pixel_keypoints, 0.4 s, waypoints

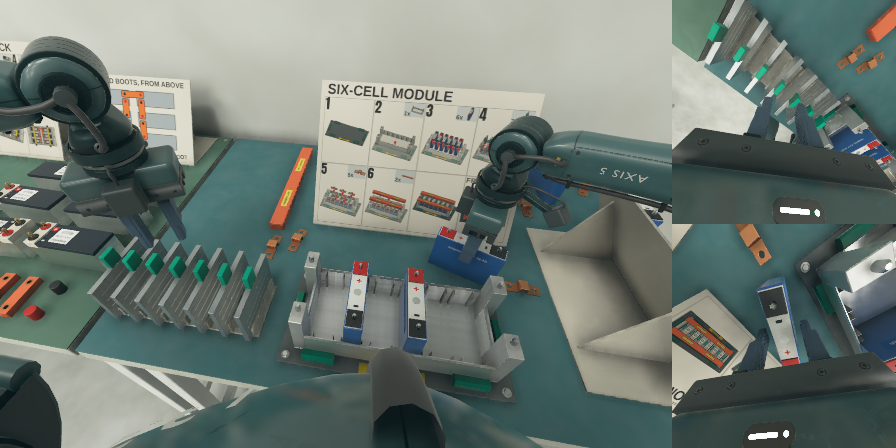R 245 40 544, 0 70 72, -52 62 -60, 45. L -245 14 423, 0 69 72, 94 -25 24, 33. Base. Head 10 46. Camera 493, 0 -70 -72

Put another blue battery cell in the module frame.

R657457499633526476631537525
